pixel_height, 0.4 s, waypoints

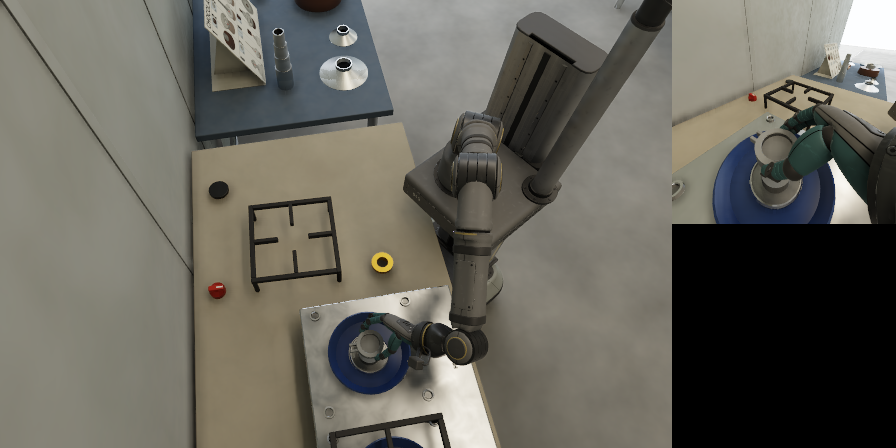R 58 1007 279, -60 76 -27, -42 0 91, 51, tips 12 9 105, 18 72 106, 4 73 105. Base. Camera 1181, -2 87 49, 100 2 0

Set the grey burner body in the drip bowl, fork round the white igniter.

R373345161500501500485t503526495i500485498m500490499 B500500500
